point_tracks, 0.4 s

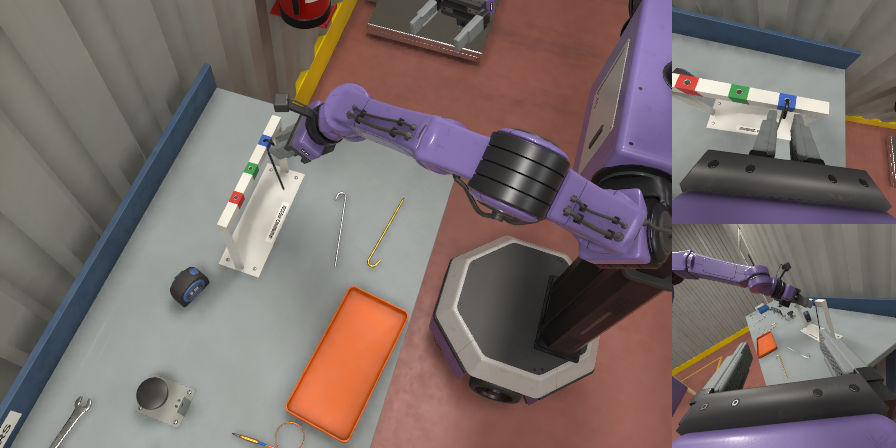R 194 -365 1110, -65 71 -27, -72 -47 51, 94. L -101 -147 1080, -61 14 78, 34 -84 42, 22. Camera 1101, -1 -45 -89
0: (473.1, -5.0, 1.142)
1: (460.9, 41.8, 1.080)
2: (412.8, 23.9, 1.139)
10: (318.5, 127.1, 0.986)
11: (284.8, 135.6, 1.089)
12: (276.4, 153.3, 1.071)

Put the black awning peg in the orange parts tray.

0: (473.1, -5.0, 1.142)
1: (461.0, 41.7, 1.080)
2: (412.8, 23.8, 1.139)
10: (315.7, 128.7, 0.993)
11: (282.4, 136.8, 1.095)
12: (274.0, 154.4, 1.078)
